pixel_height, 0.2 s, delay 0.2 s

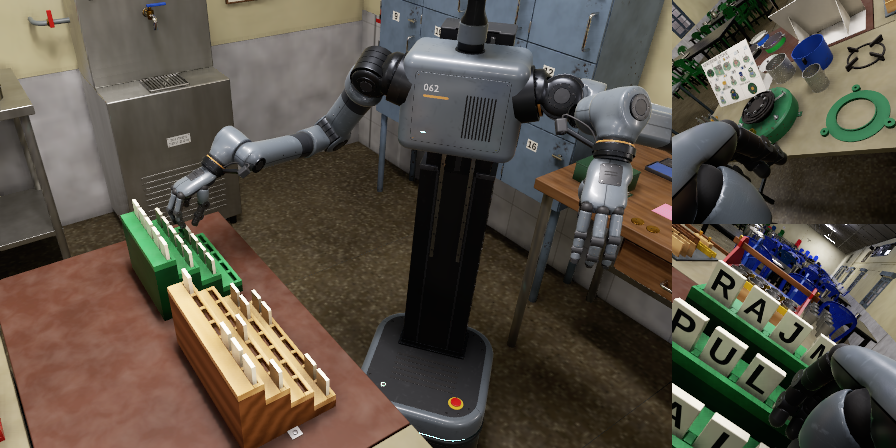R -357 814 1213, -16 97 -18, -82 -23 -53, 17, tips 17 30 124, 25 64 124, 6 63 124, -13 40 67. L 429 574 818, 0 100 0, 32 0 95, 96, tips 17 13 122, 29 -106 123, 6 -107 125, -18 -107 121. Camera 954, 1 56 83, 100 -1 0

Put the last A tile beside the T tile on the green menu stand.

R201236142501500502501t500499500i500500500m500500500r500500500 L582237380
